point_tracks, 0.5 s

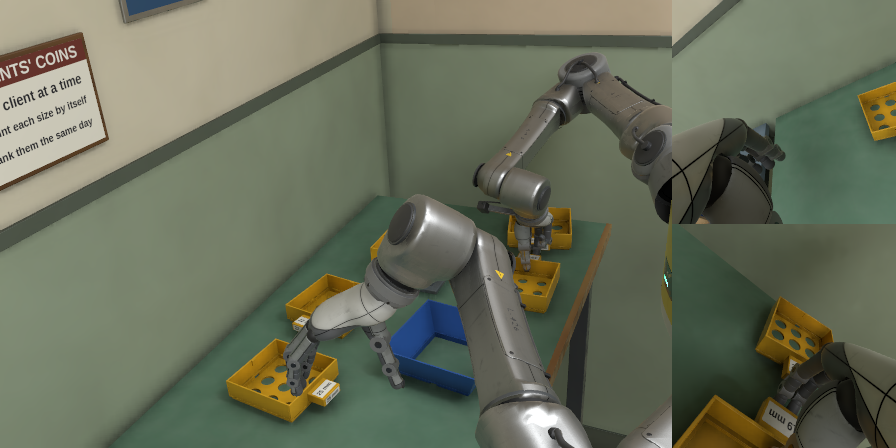R 415 74 1529, 10 90 43, 44 -43 79, 37, tips 14 23 134, 26 75 136, 7 76 136, -11 44 71. L 17 191 901, 10 89 44, 98 -2 -17, 104, tips 9 10 133, 25 -112 135, 6 -113 135, -11 -113 131. Base. Camera 807, -10 -89 -44
0: (529.0, 207.0, 1.477)
1: (524.7, 263.7, 1.507)
2: (530.8, 251.4, 1.552)
3: (0.014, 0.023, 0.134)
4: (0.026, 0.075, 0.136)
5: (0.007, 0.076, 0.136)
6: (-0.011, 0.044, 0.071)
10: (339.1, 293.5, 0.848)
11: (396.9, 374.7, 0.890)
12: (300.5, 373.4, 0.911)
13: (0.009, 0.010, 0.133)
14: (0.025, -0.112, 0.135)
15: (0.006, -0.113, 0.135)
16: (-0.011, -0.113, 0.131)
base: (0.000, 0.000, 0.000)

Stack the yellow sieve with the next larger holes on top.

0: (529.0, 205.8, 1.476)
1: (525.8, 260.4, 1.513)
2: (529.8, 252.3, 1.543)
3: (0.019, 0.067, 0.117)
4: (0.023, 0.051, 0.129)
5: (0.006, 0.054, 0.127)
6: (-0.011, 0.044, 0.067)
10: (339.2, 293.5, 0.848)
11: (397.0, 374.8, 0.890)
12: (300.5, 373.5, 0.911)
